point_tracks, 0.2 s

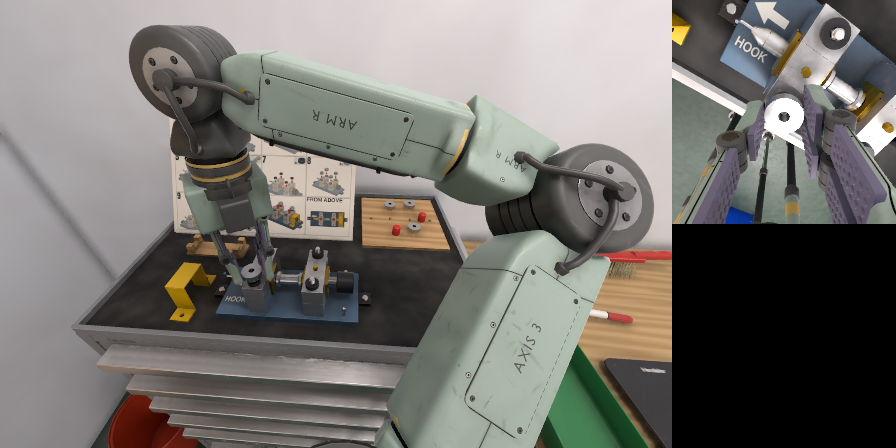R -126 62 376, 0 80 60, 87 -30 39, 28. Base. Camera 1348, 0 -80 -61
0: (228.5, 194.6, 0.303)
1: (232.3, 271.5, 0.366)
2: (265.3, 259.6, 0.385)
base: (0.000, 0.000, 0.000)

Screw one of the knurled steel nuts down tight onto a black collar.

0: (228.0, 194.1, 0.304)
1: (235.6, 265.1, 0.376)
2: (261.8, 264.7, 0.377)
